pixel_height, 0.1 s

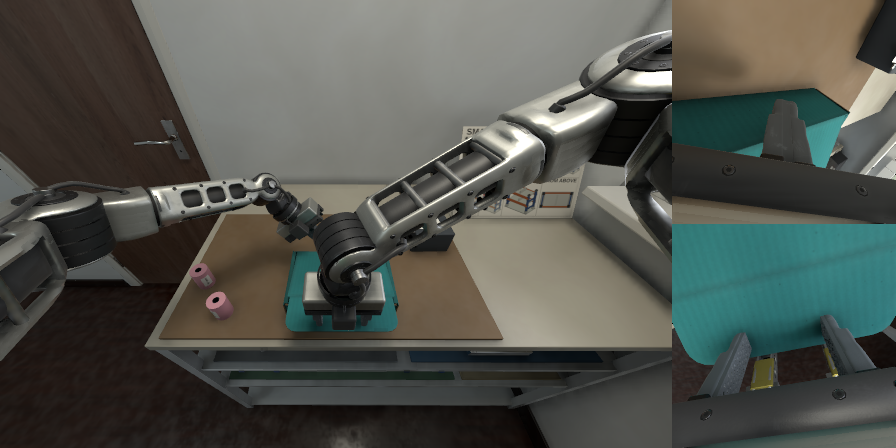R 10 394 176, 0 100 7, 100 0 0, 68. L -25 437 396, 64 76 -5, 76 -64 7, 0. Base. Head 0 43. Camera 528, 0 68 73, 100 0 0

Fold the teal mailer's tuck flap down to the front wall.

R341324112505500500500 L330246084498502496500 B500500500
